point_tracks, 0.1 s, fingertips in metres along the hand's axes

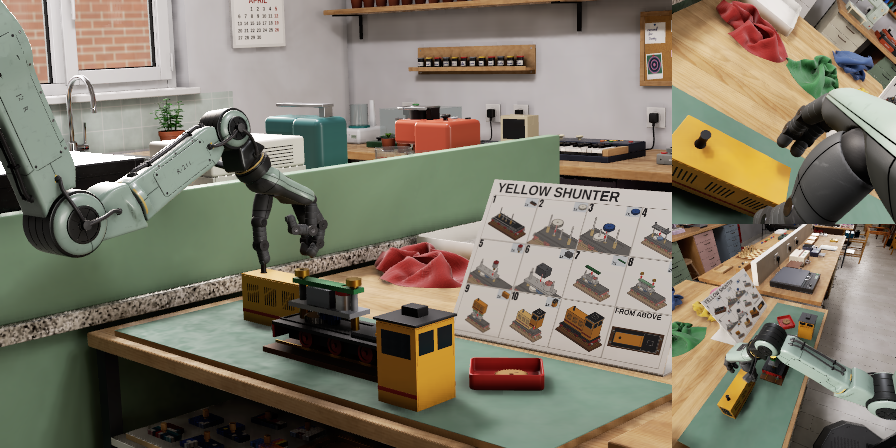R -89 48 1984, 5 99 16, 81 -13 57, 74, tips 20 10 149, 31 103 150, 8 103 150, -13 48 79. Camera 532, -4 -99 -17
0: (281.6, 183.9, 1.966)
1: (263.5, 253.6, 1.958)
2: (307.0, 245.9, 2.011)
3 thumb: (0.020, 0.010, 0.149)
4 index: (0.031, 0.103, 0.150)
5 middle: (0.008, 0.103, 0.150)
6 ring: (-0.013, 0.048, 0.079)

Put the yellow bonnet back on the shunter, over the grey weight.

0: (275.4, 189.5, 1.993)
1: (258.7, 258.4, 1.983)
2: (298.8, 250.0, 2.044)
3 thumb: (0.020, 0.009, 0.149)
5 middle: (0.008, 0.104, 0.150)
6 ring: (-0.013, 0.049, 0.079)
